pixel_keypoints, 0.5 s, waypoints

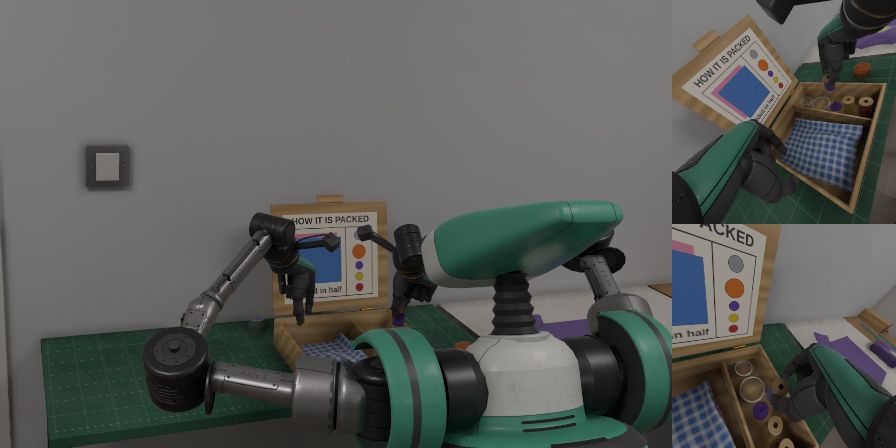R 132 172 1596, -22 87 45, 50 -29 81, 11, tips 16 29 124, 15 66 125, 6 45 63, -10 43 56, -22 42 51. L -61 171 1499, 5 97 25, -25 26 -93, 22, tips 15 -21 124, 15 -73 125, 7 -43 74, -10 -40 66, -21 -39 60. Base. Camera 1502, 8 -96 -28

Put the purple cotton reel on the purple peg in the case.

R576563498559638501563634495t502515496i502487496m500500500r500499500l501499501 L464542500t500500500i500500500m500500499l500500500 B500500500
